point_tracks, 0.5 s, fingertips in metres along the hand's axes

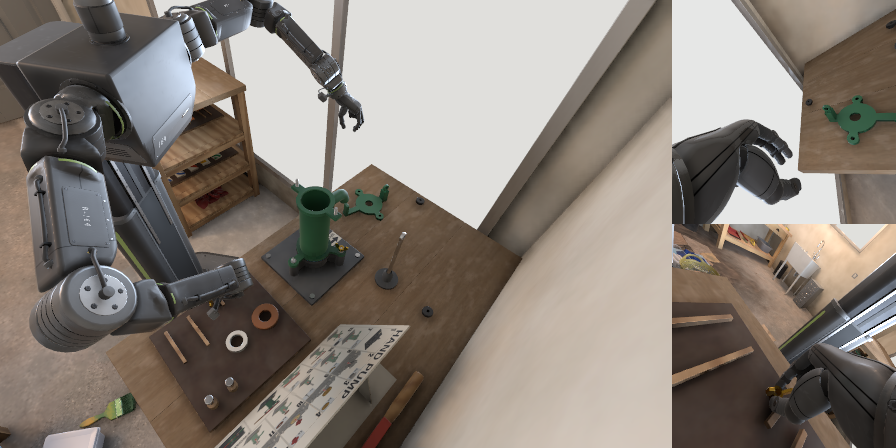R -330 202 855, -7 64 77, -90 -37 22, 3, tips 13 27 104, 15 49 105, 5 37 55, -8 33 49, -18 33 44. L 47 -335 1109, -7 63 77, -99 -16 3, 25, tips 12 -20 104, 20 -58 105, 5 -58 105, -9 -34 56, -18 -33 50. Base. Camera 839, 7 -63 -77
0: (199.6, 275.8, 0.763)
1: (214.5, 300.8, 0.853)
2: (207.3, 297.0, 0.858)
3 thumb: (0.013, 0.027, 0.104)
4 index: (0.015, 0.049, 0.105)
5 middle: (0.005, 0.037, 0.055)
6 ring: (-0.008, 0.033, 0.049)
7 little: (-0.018, 0.033, 0.044)
10: (352.5, 92.9, 1.017)
11: (342.1, 124.9, 1.110)
12: (355.0, 126.8, 1.109)
13 thumb: (0.012, -0.020, 0.104)
14 index: (0.020, -0.058, 0.105)
15 middle: (0.005, -0.058, 0.105)
16 ring: (-0.009, -0.034, 0.056)
17 little: (-0.018, -0.033, 0.050)
base: (0.000, 0.000, 0.000)

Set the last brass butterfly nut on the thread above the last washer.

0: (203.3, 262.8, 0.735)
1: (216.9, 290.7, 0.823)
2: (212.2, 285.8, 0.831)
3 thumb: (0.016, 0.041, 0.100)
4 index: (0.016, 0.035, 0.099)
5 middle: (0.005, 0.037, 0.053)
6 ring: (-0.008, 0.034, 0.048)
7 little: (-0.018, 0.034, 0.043)
10: (352.5, 92.9, 1.017)
11: (342.0, 124.8, 1.110)
12: (354.9, 126.7, 1.109)
13 thumb: (0.012, -0.021, 0.104)
17 little: (-0.018, -0.033, 0.049)
